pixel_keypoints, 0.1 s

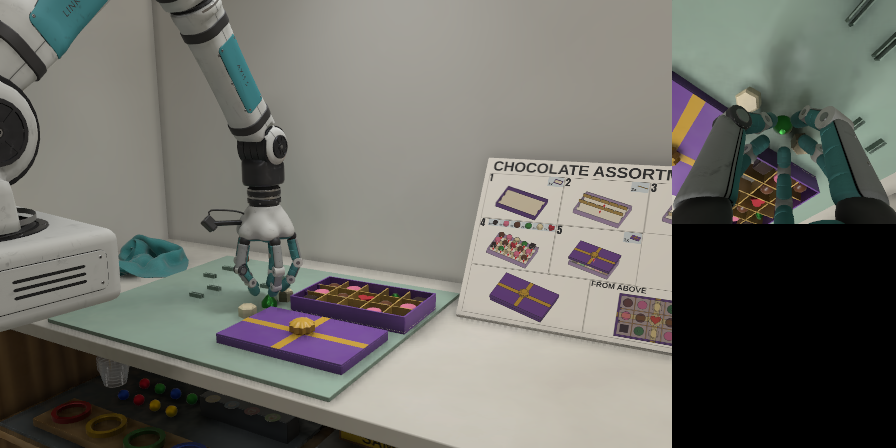R -125 110 1153, 1 98 21, 70 -16 70, 37, tips 0 -27 147, 26 -8 146, 16 22 147, -15 21 147, -26 -8 146. Base. Camera 401, -1 -98 -21

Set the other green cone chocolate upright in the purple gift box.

R428505503417607501444594505t500500500i500500501m501500500r500500500l500500500 B500500500
